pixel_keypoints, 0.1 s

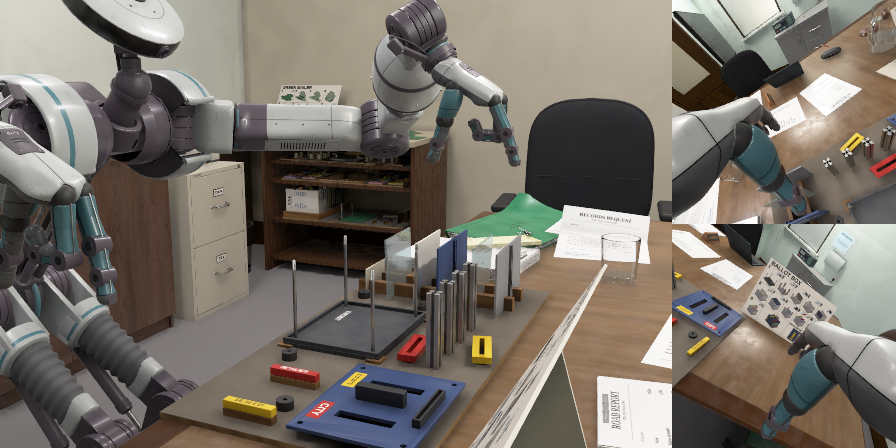R -292 59 785, 2 98 21, 90 8 -43, 85, tips 21 -14 152, 22 129 153, 8 55 93. L 237 -118 1309, 1 98 21, -90 -8 43, 85, tips 21 14 152, 22 -129 153, 8 -55 93. Base. Camera 1223, -1 -98 -21

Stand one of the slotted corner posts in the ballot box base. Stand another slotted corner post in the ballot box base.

R213413515197581505264585515t500508501i499485502m500500500 L638298500611400500662405499t500492501i500515502m500500500 B500500500
